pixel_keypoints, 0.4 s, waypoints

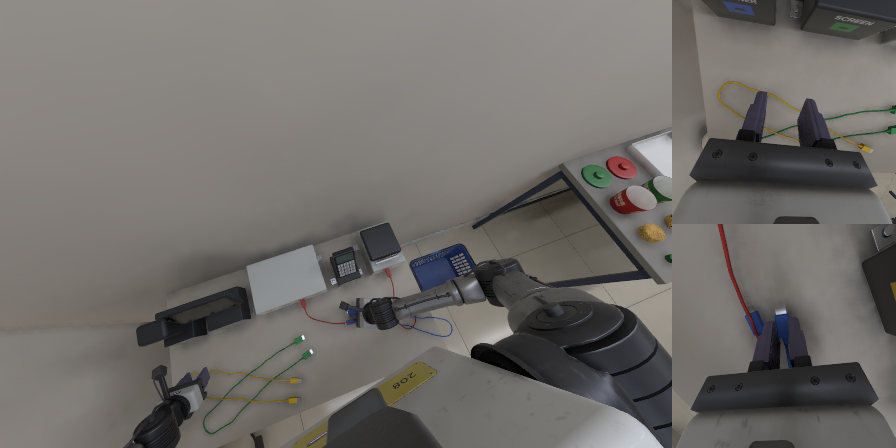R 71 329 834, -45 31 84, 3 -93 36, 15. L -419 464 674, -11 -5 99, 96 -26 10, 40. Camera 926, 0 -36 -93

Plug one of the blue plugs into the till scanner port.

R532637408512636426513628420 L337781500
